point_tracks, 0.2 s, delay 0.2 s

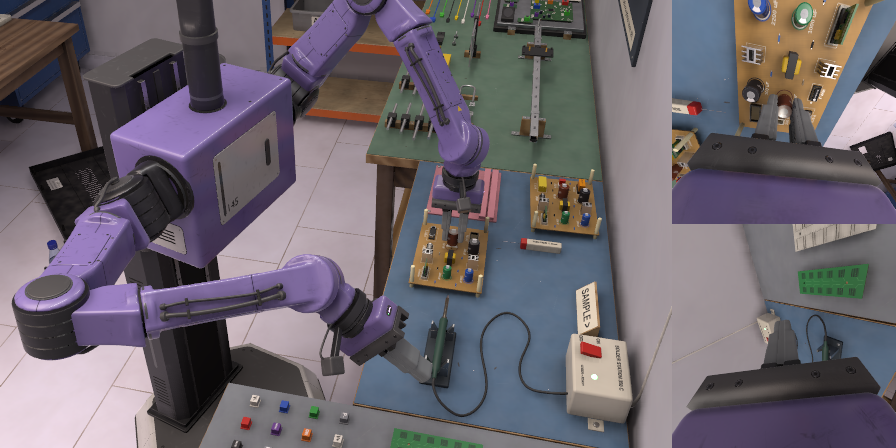R 123 210 1041, 75 61 24, -62 53 58, 0. L 238 19 1463, 1 80 60, -97 -13 19, 20. Base. Camera 1748, -1 -80 -60
0: (358.8, 320.1, 1.012)
1: (425.4, 365.7, 1.036)
2: (415.9, 371.3, 1.047)
10: (458.1, 182.9, 1.391)
11: (442.5, 230.9, 1.467)
12: (462.6, 233.6, 1.459)
base: (0.000, 0.000, 0.000)

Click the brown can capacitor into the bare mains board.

0: (358.9, 319.8, 1.012)
1: (425.5, 365.5, 1.036)
2: (416.0, 371.2, 1.047)
10: (457.5, 188.0, 1.399)
11: (447.0, 236.2, 1.473)
12: (456.9, 237.5, 1.469)
